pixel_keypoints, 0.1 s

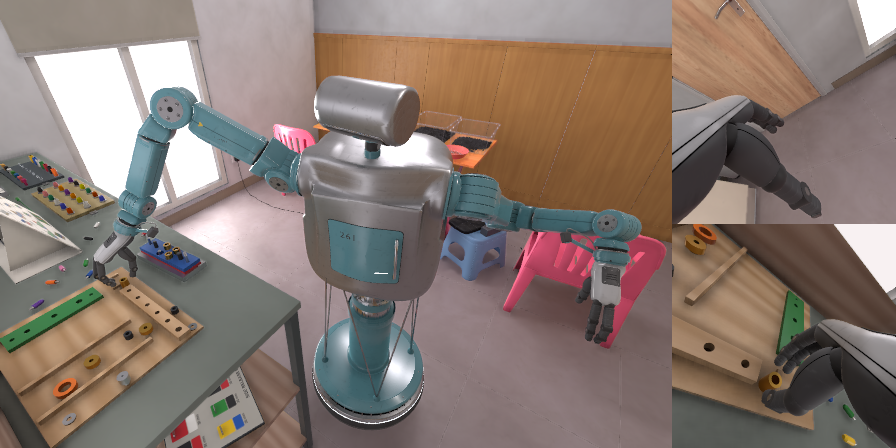R -600 149 930, 0 83 55, -77 35 -53, 35, tips 16 22 124, 23 71 125, 6 71 126. L 588 219 782, 1 83 56, 33 -53 78, 96, tips 15 12 123, 21 -106 124, 4 -106 125. Base. Camera 676, -1 -83 -56

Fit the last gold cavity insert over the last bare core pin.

R271530505296575502278586507t500500500i500500500m500500500 L769581500 B500500500
